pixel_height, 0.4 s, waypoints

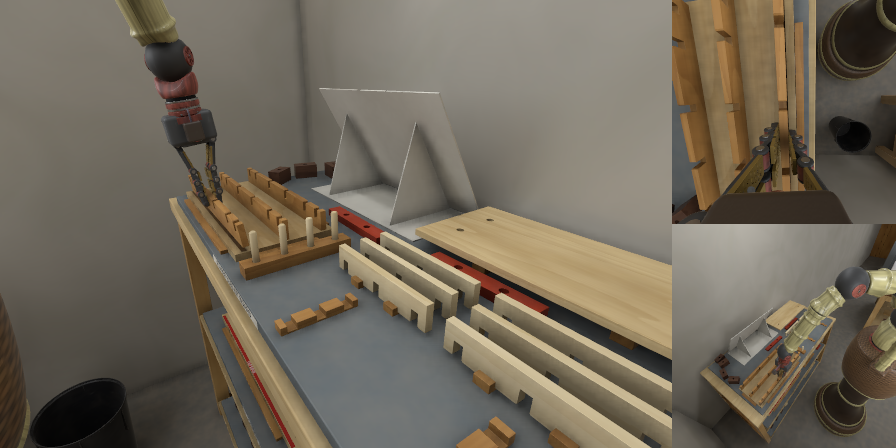R -285 243 764, 10 99 4, -85 11 -51, 11. Base. Camera 321, -1 38 92, 100 3 0

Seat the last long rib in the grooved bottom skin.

R210198072501500500489 B500500500
